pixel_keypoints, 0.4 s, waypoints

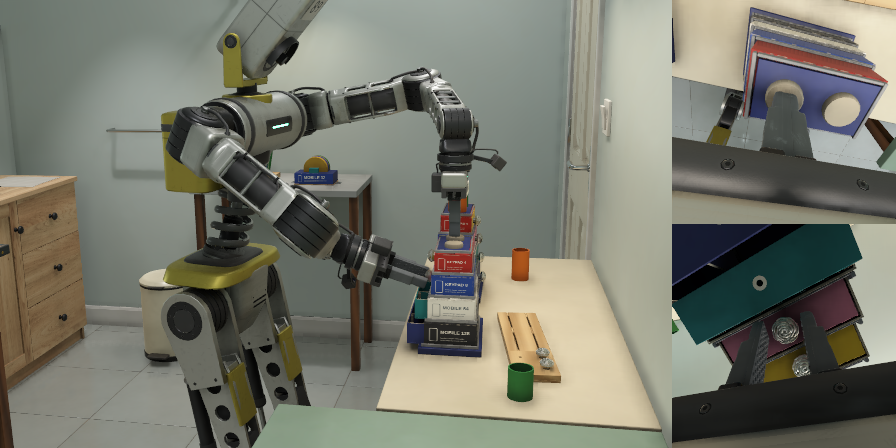R 170 103 1573, 94 33 -3, 19 -46 87, 31. L 235 12 1566, 2 98 21, -19 21 -96, 0. Base. Camera 577, -2 -98 -22

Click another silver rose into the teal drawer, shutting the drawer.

R511543491565591486570567489 L617427502617518501617514504 B500500500
